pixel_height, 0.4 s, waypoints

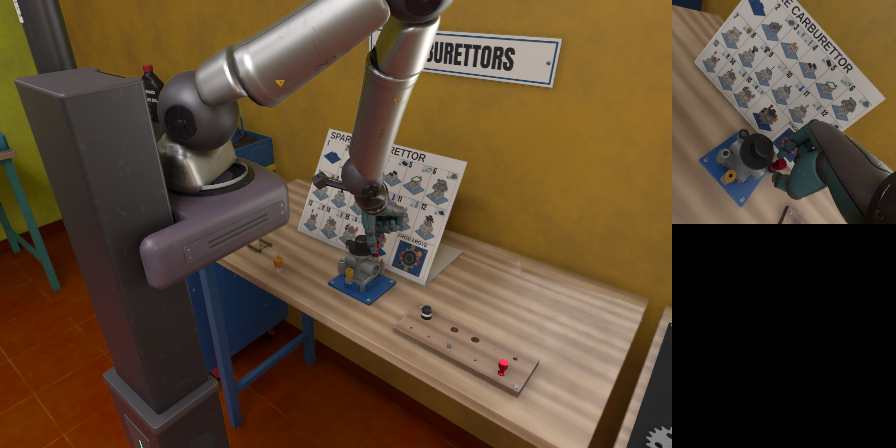R 77 526 861, 0 100 0, 43 0 90, 11, tips 13 28 124, 18 62 126, 7 45 69, -10 42 62, -22 41 56. Base. Camera 657, -1 48 87, 100 2 0

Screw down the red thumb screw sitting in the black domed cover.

R375242131500500500489t495512499i507488497m500500500r500500500l500500500 B500500500
